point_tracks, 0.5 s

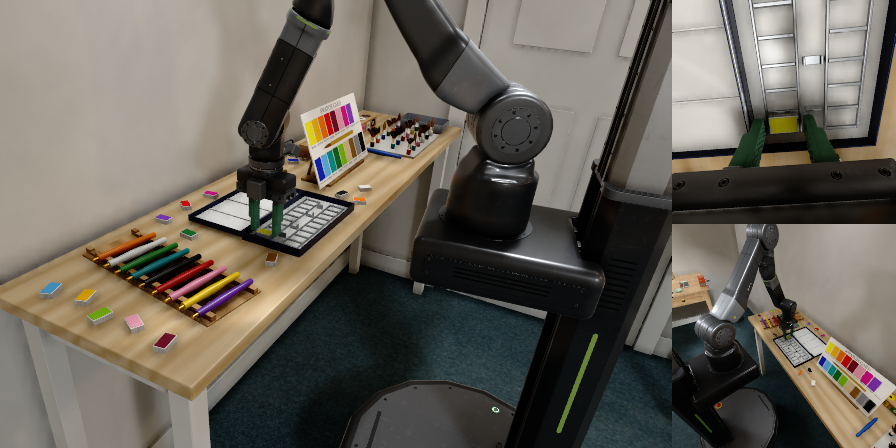R -144 5 1013, -8 89 44, 90 26 -36, 41. Base. Camera 497, 7 -89 -45
0: (265.5, 170.7, 0.959)
1: (252.3, 221.8, 1.024)
2: (277.2, 229.5, 1.002)
base: (0.000, 0.000, 0.000)

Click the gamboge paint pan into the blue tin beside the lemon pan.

0: (260.4, 159.2, 0.939)
1: (246.7, 212.6, 1.002)
2: (273.8, 218.9, 0.985)
